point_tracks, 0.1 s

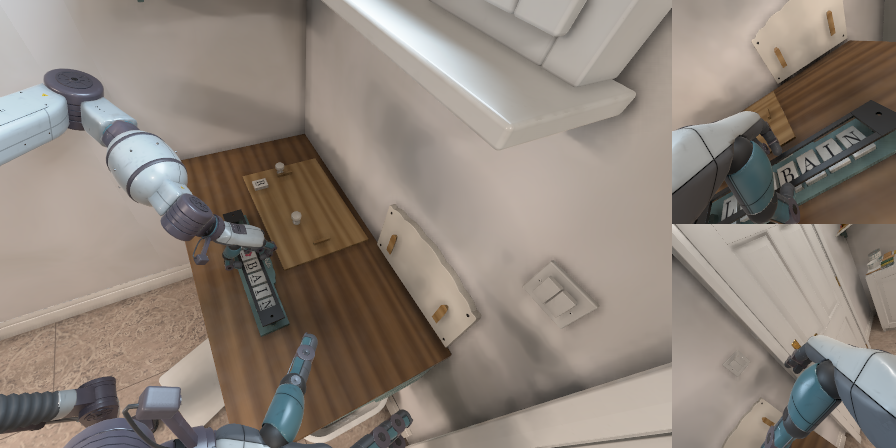R 18 200 398, 50 -31 81, 77 58 -25, 119, tips 21 -14 152, 30 130 154, 6 130 155. L -244 108 920, -9 64 76, -89 29 -36, 32, tips 24 -23 137, 25 -93 137, 8 -56 80. Base. Camera 855, 9 -62 -78
0: (290.8, 475.2, 0.301)
1: (307.5, 345.8, 0.415)
2: (395.3, 425.1, 0.380)
3: (0.021, -0.014, 0.152)
4: (0.030, 0.130, 0.154)
5: (0.006, 0.130, 0.155)
10: (245.1, 235.1, 0.829)
11: (241.1, 263.6, 0.911)
12: (258.8, 257.6, 0.930)
13: (0.024, -0.023, 0.137)
14: (0.025, -0.093, 0.137)
15: (0.008, -0.056, 0.080)
base: (0.000, 0.000, 0.000)

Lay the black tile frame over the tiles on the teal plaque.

0: (290.9, 474.7, 0.300)
1: (307.6, 345.5, 0.415)
2: (395.4, 424.8, 0.380)
10: (244.7, 234.8, 0.830)
11: (243.7, 262.8, 0.915)
12: (256.2, 258.7, 0.927)
13: (0.025, -0.040, 0.132)
14: (0.027, -0.078, 0.132)
15: (0.008, -0.055, 0.080)
